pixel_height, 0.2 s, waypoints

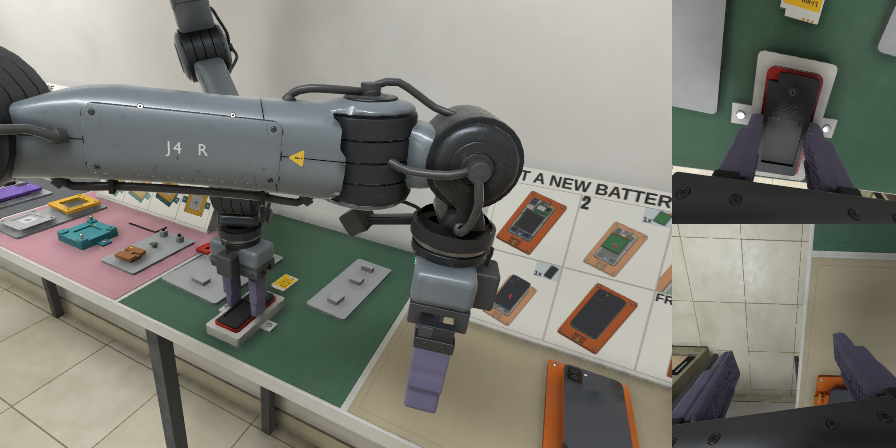R 107 290 313, -1 100 0, 26 0 97, 94. L -132 434 584, 2 100 2, 89 -1 -46, 42. Base. Camera 470, 2 43 90, 100 -6 0

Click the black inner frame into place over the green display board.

R424356180 L245302034499500504492 B500500500
